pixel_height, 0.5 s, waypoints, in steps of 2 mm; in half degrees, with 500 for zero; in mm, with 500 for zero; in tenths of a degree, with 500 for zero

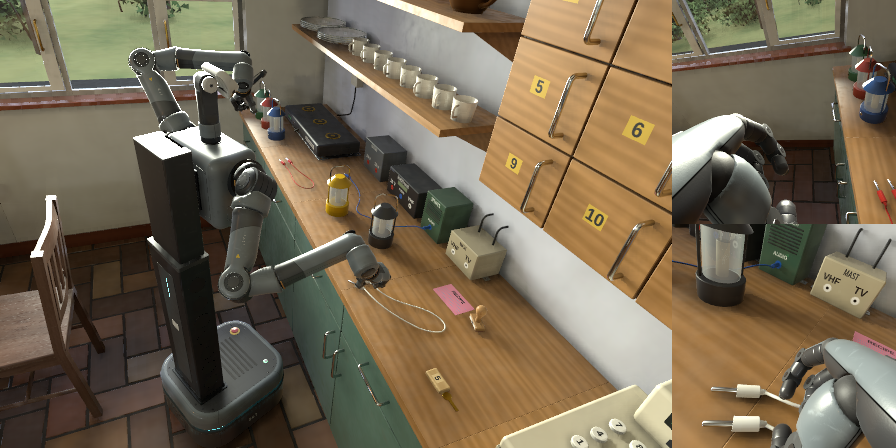R 170 948 1049, -21 95 25, 85 5 53, 12, tips 17 26 107, 26 66 109, 6 44 75, -13 40 67. L -305 658 1725, 32 91 26, 74 -7 -67, 13, tips 17 -26 107, 26 -67 109, 6 -44 75, -13 -40 67. Base. Camera 1892, 4 57 82, 100 -7 0

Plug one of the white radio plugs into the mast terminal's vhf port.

R360289450500499501501t500499500i500499500r500500501 L249111617500500500501t500501501i500499500m500500501r500499500
